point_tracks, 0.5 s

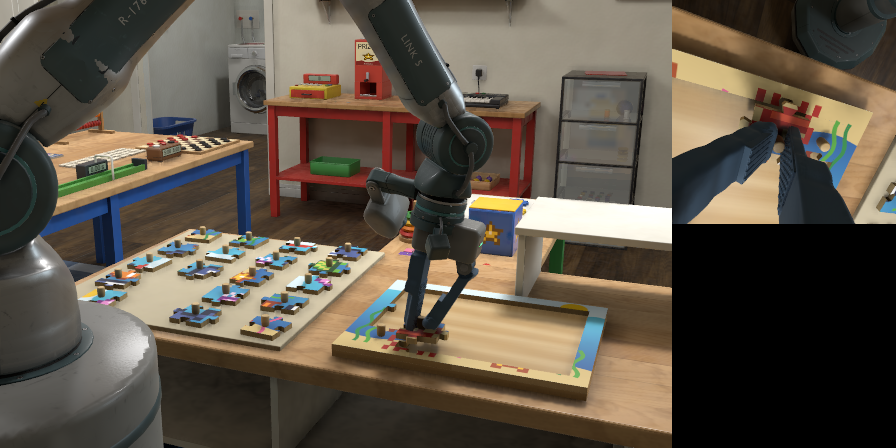R 109 127 1059, -15 94 32, -92 -25 31, 9. Base. Camera 461, 0 -96 -27
0: (433.6, 234.7, 1.021)
1: (427.0, 321.9, 1.055)
2: (406.4, 315.6, 1.064)
base: (0.000, 0.000, 0.000)

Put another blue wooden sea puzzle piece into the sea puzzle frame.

0: (433.6, 240.7, 1.023)
1: (424.5, 326.6, 1.058)
2: (410.2, 322.4, 1.064)
